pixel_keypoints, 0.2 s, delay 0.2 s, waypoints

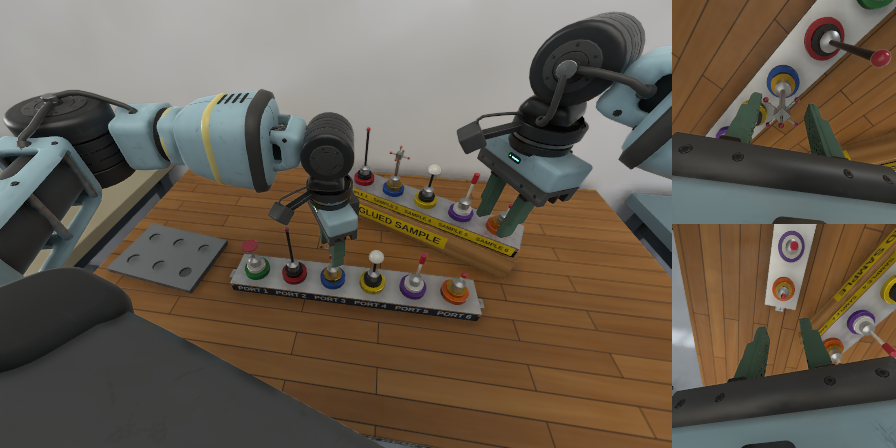R 238 -8 407, 1 71 70, -27 -68 68, 36. L -8 46 510, 1 71 70, -37 -65 67, 50. Base. Head 24 45. Camera 520, 0 -71 -71

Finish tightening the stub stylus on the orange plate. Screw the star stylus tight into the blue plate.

R698381501 L493457493489514495502554494 B500500500 E499500
